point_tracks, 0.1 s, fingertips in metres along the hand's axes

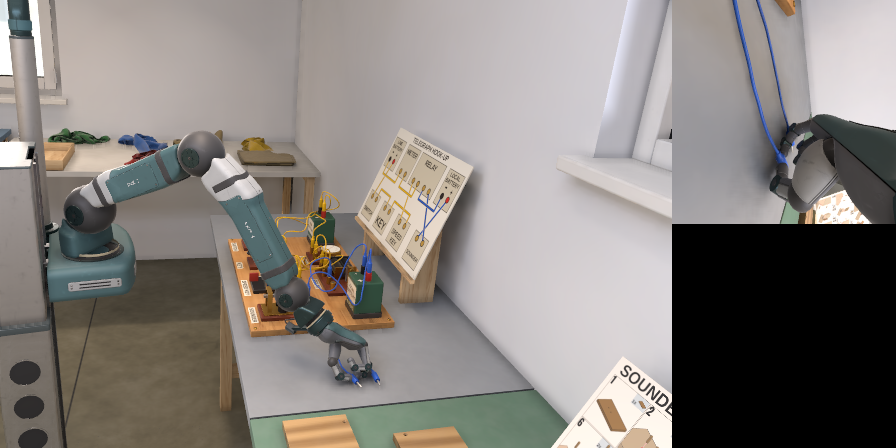R 42 345 1299, 17 95 -26, 94 -8 33, 0, tips 17 36 105, 24 57 107, 6 43 71. Base. Camera 755, 7 -94 -33
0: (344.6, 326.8, 1.330)
1: (350.0, 382.6, 1.295)
2: (358.5, 381.1, 1.302)
3 thumb: (0.017, 0.036, 0.105)
4 index: (0.024, 0.057, 0.107)
5 middle: (0.006, 0.043, 0.071)
base: (0.000, 0.000, 0.000)

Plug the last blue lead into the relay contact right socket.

0: (344.3, 327.8, 1.331)
1: (349.5, 383.6, 1.297)
2: (358.1, 382.1, 1.303)
3 thumb: (0.019, 0.049, 0.098)
4 index: (0.021, 0.043, 0.099)
5 middle: (0.006, 0.043, 0.068)
